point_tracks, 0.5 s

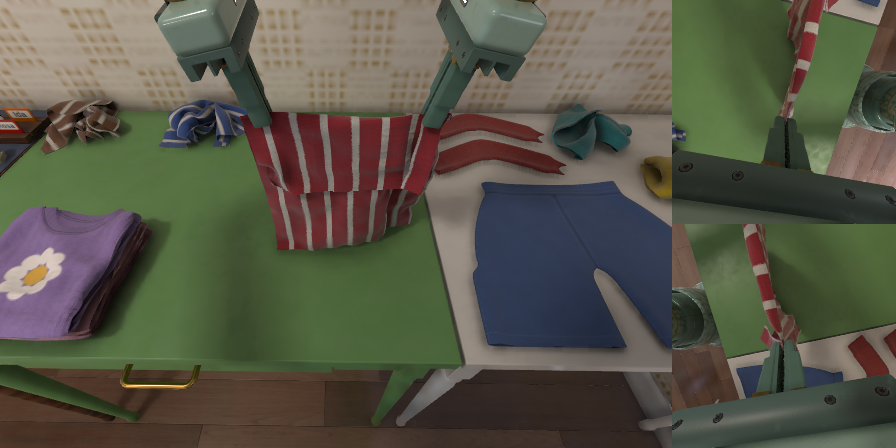R 110 -125 350, -20 57 79, 0 -81 59, 4. L -85 -125 348, 21 57 80, 1 81 -58, 2. Base. Head 0 50. Camera 1247, 0 -64 -77
0: (498.8, -14.2, 0.255)
1: (435.1, 118.1, 0.343)
2: (431.2, 105.4, 0.357)
10: (200.0, -14.9, 0.253)
11: (257.9, 117.3, 0.342)
12: (260.5, 105.4, 0.355)
base: (0.000, 0.000, 0.000)
head: (0.001, 0.873)

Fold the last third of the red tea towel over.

0: (552.9, -28.6, 0.197)
1: (458.9, 133.6, 0.287)
2: (454.0, 120.2, 0.298)
10: (163.5, -26.0, 0.195)
11: (244.7, 135.9, 0.285)
12: (248.1, 122.2, 0.297)
